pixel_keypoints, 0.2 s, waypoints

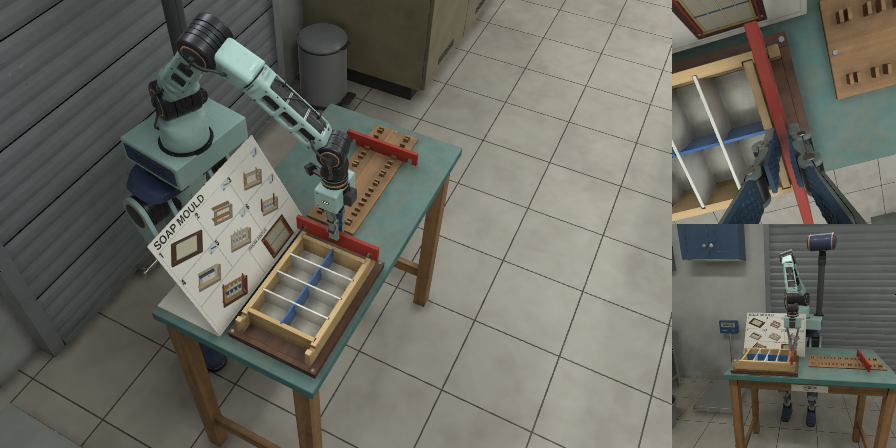R 1 15 1670, 2 64 77, 48 -68 56, 11. Base. Camera 1395, -1 -65 -76

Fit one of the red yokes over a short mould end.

R498464504497515506501506502 B500500500
